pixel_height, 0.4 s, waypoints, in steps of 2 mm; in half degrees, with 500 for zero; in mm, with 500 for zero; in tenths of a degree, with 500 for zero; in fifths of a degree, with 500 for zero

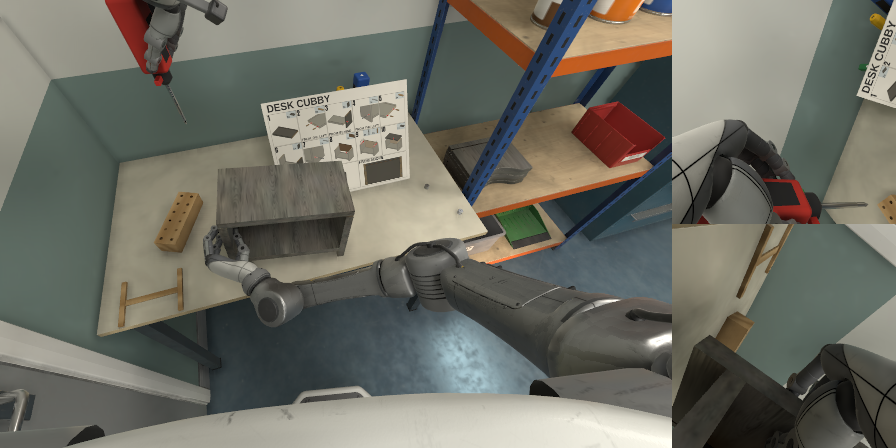R -263 638 400, -19 1 98, -98 -10 -19, 11, tips 15 32 134, 25 59 135, 1 60 134, -13 60 132. L -290 270 512, -53 85 -4, 4 -2 -100, 35, tips 14 -24 134, 25 -76 136, 7 -76 135, -11 -75 131. Base. Head -5 56. Camera 1573, 0 83 56, 100 0 0

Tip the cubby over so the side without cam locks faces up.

R235216497496500525489t508558463i492466479m504483491r501490495 L158054652500500500485t516449475i497531488m500516493r500509497 B500500500
